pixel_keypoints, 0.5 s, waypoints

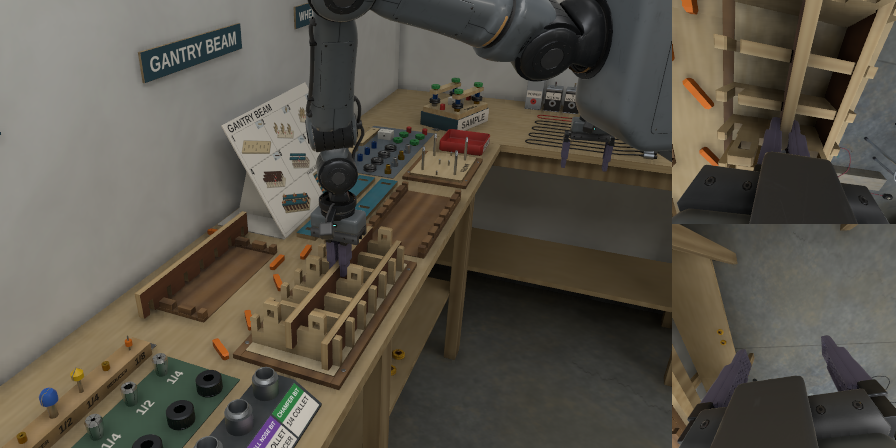R 671 -163 1654, 1 89 46, 96 12 -25, 94. L 7 84 1193, 3 87 49, 91 18 -37, 11. Base. Camera 1551, -1 -89 -46

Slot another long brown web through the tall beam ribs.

R753345500 L501489503507570505497567501 B500500500
